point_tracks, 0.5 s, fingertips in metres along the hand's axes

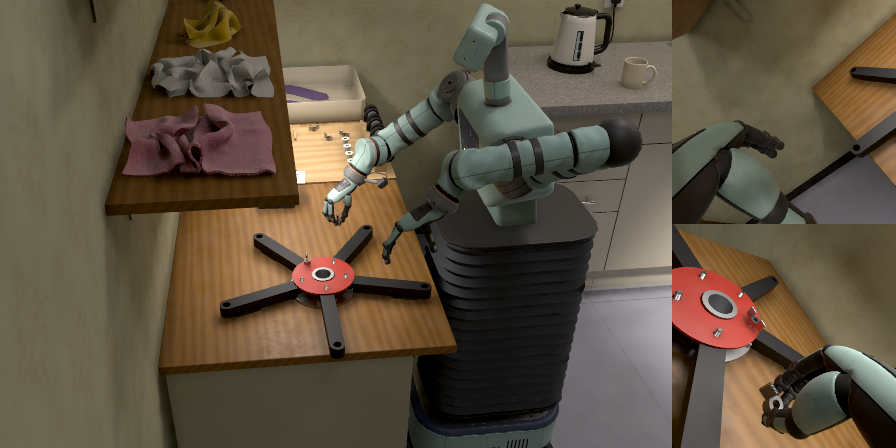R 6 -11 1923, 0 84 54, -93 21 -32, 9, tips 12 27 105, 20 49 105, 5 49 105. L 146 56 1428, 0 85 53, 96 -16 24, 81, tips 13 10 103, 18 -89 104, 3 -90 105. Base. Camera 1123, 0 -84 -54
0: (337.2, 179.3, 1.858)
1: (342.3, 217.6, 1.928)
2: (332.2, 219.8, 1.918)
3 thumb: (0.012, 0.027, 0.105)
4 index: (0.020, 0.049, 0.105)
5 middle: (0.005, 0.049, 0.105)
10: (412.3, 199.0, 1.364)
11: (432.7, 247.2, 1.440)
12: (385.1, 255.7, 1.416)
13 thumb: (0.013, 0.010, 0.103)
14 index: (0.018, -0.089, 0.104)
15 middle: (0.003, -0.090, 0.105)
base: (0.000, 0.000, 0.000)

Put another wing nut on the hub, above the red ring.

0: (343.2, 208.9, 1.751)
1: (346.6, 248.9, 1.819)
2: (339.3, 250.7, 1.812)
3 thumb: (0.014, 0.041, 0.100)
4 index: (0.019, 0.042, 0.103)
5 middle: (0.005, 0.043, 0.102)
10: (412.4, 198.9, 1.364)
11: (432.7, 247.1, 1.440)
12: (385.2, 255.5, 1.416)
15 middle: (0.003, -0.089, 0.105)
